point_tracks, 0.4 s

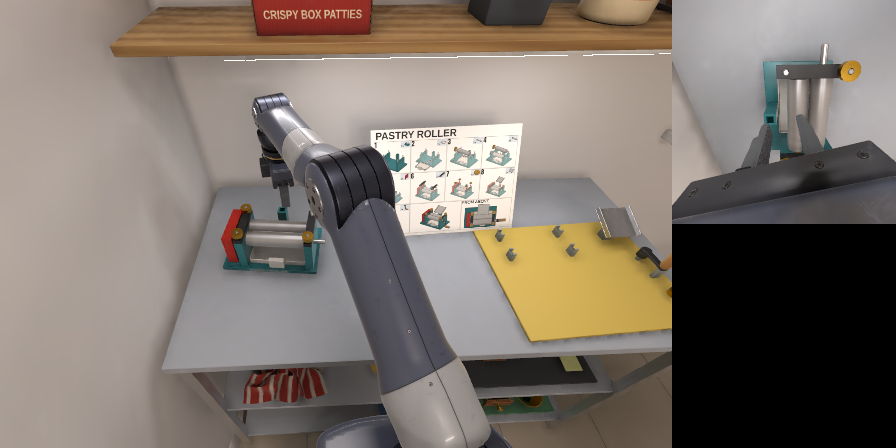R -129 -69 824, 0 69 72, 21 70 -68, 36. Base. Head -3 46. Camera 718, 0 -69 -72
0: (278.1, 155.3, 0.737)
1: (282.6, 188.5, 0.843)
2: (285.1, 202.9, 0.805)
base: (0.000, 0.000, 0.000)
head: (-0.047, 0.803)

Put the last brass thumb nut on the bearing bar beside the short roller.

0: (278.1, 155.3, 0.738)
1: (282.7, 188.4, 0.844)
2: (285.1, 202.9, 0.806)
base: (-0.001, -0.104, -0.004)
